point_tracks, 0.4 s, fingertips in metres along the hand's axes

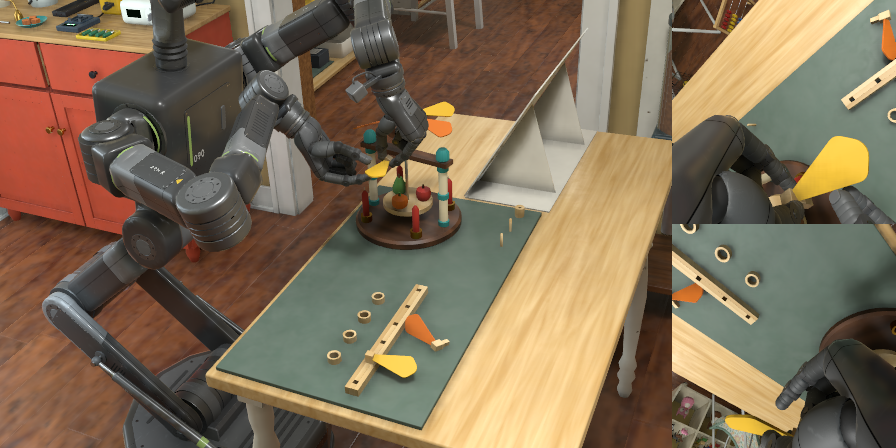R 50 -100 1533, 94 20 -26, 1 77 64, 10, tips 15 29 124, 15 65 125, 6 44 69, -10 41 63, -21 39 58. L 98 -120 1552, -27 62 74, -87 -49 9, 1, tips 15 -34 124, 17 -56 126, 6 -45 63, -10 -42 56, -22 -42 51. Base. Camera 955, -8 -85 -52
0: (300.6, 155.0, 1.564)
1: (363.0, 160.4, 1.524)
2: (362.8, 173.9, 1.543)
3 thumb: (0.015, 0.029, 0.124)
4 index: (0.015, 0.065, 0.125)
5 middle: (0.006, 0.044, 0.069)
6 ring: (-0.010, 0.041, 0.063)
7 little: (-0.021, 0.039, 0.058)
10: (410.8, 109.7, 1.463)
11: (383.8, 154.3, 1.553)
12: (393.9, 159.8, 1.551)
13 thumb: (0.015, -0.034, 0.124)
14 index: (0.017, -0.056, 0.126)
15 middle: (0.006, -0.045, 0.063)
16 ring: (-0.010, -0.042, 0.056)
17 little: (-0.022, -0.042, 0.051)
base: (0.000, 0.000, 0.000)

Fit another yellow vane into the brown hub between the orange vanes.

0: (275.4, 154.7, 1.537)
1: (336.6, 171.7, 1.500)
2: (335.4, 183.5, 1.524)
3 thumb: (0.015, 0.028, 0.124)
5 middle: (0.007, 0.043, 0.072)
6 ring: (-0.010, 0.040, 0.066)
7 little: (-0.021, 0.039, 0.059)
10: (410.1, 107.2, 1.466)
11: (384.2, 152.2, 1.556)
12: (394.0, 157.4, 1.554)
13 thumb: (0.018, -0.049, 0.120)
14 index: (0.019, -0.041, 0.120)
16 ring: (-0.011, -0.044, 0.055)
17 little: (-0.021, -0.041, 0.052)
